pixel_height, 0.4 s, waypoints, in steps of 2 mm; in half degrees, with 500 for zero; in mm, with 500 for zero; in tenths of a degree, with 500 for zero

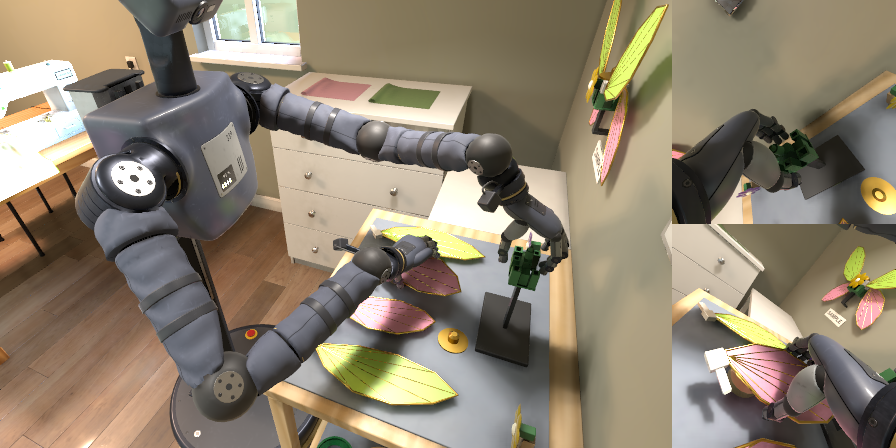R 153 623 661, 29 91 30, 59 -42 69, 87, tips 15 -6 124, 21 97 125, 4 95 125, -13 97 121, -27 93 108. L 337 501 533, 1 100 0, -91 1 42, 54, tips 14 -7 125, 21 -77 126, 4 -76 126, -13 -87 122, -28 -73 110. Base. Camera 1500, -2 60 80, 100 4 0

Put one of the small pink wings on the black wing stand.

R428270452532517471485t500510502i500494501m500499500r500497500l500500500 L527259502500500500503t500496499i500495500m500493499r500504499l501488499 B500500500
